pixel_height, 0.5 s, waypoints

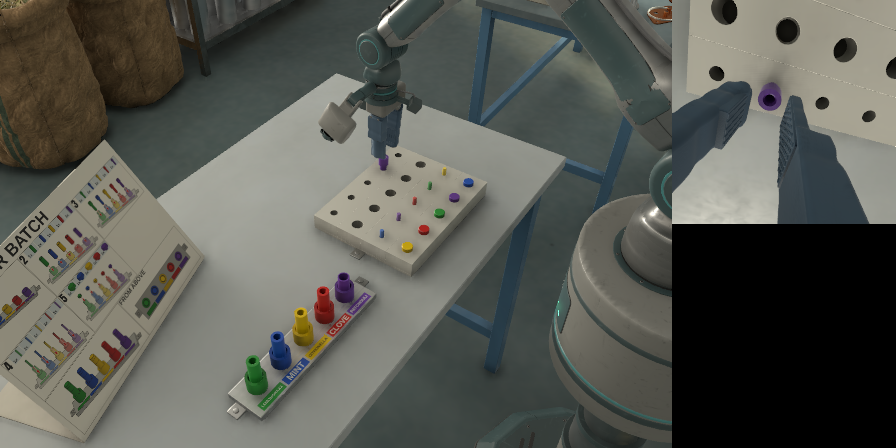R 66 835 1115, 0 100 0, -61 -1 -79, 28. Base. Camera 929, -2 68 73, 100 4 0

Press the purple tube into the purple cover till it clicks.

R380159067498500500500 B501501500
